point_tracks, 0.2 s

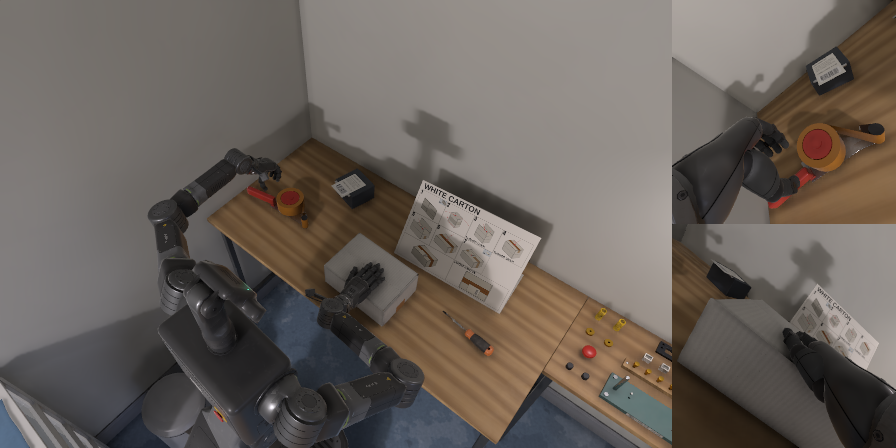R 81 229 1633, 29 29 91, 53 -84 10, 30, tips 57 103 74, 27 143 97, 4 153 102, -18 145 97, -40 123 85. L -244 -154 1814, 3 59 81, -63 64 -44, 44, tips 15 -17 124, 21 -76 125, 4 -76 125, -13 -77 122, -28 -80 109. Base. Camera 2273, -3 -62 -78
0: (349.8, 284.5, 1.524)
1: (355.2, 297.1, 1.631)
2: (363.0, 284.3, 1.636)
3: (0.057, 0.103, 0.074)
4: (0.027, 0.143, 0.097)
5: (0.004, 0.153, 0.102)
6: (-0.018, 0.145, 0.097)
7: (-0.040, 0.123, 0.085)
10: (265.1, 159.7, 1.717)
11: (264.0, 187.1, 1.800)
12: (275.7, 176.8, 1.828)
13: (0.015, -0.017, 0.124)
14: (0.021, -0.076, 0.125)
15: (0.004, -0.076, 0.125)
16: (-0.013, -0.077, 0.122)
17: (-0.028, -0.080, 0.109)
base: (0.000, 0.000, 0.000)

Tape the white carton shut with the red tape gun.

0: (350.9, 284.5, 1.529)
1: (355.6, 297.7, 1.634)
2: (363.0, 285.9, 1.641)
3: (0.055, 0.104, 0.075)
4: (0.027, 0.141, 0.100)
5: (0.005, 0.150, 0.106)
7: (-0.040, 0.122, 0.087)
10: (258.0, 154.4, 1.746)
11: (258.1, 183.1, 1.823)
12: (267.6, 172.2, 1.857)
13: (0.015, -0.018, 0.124)
17: (-0.028, -0.079, 0.109)
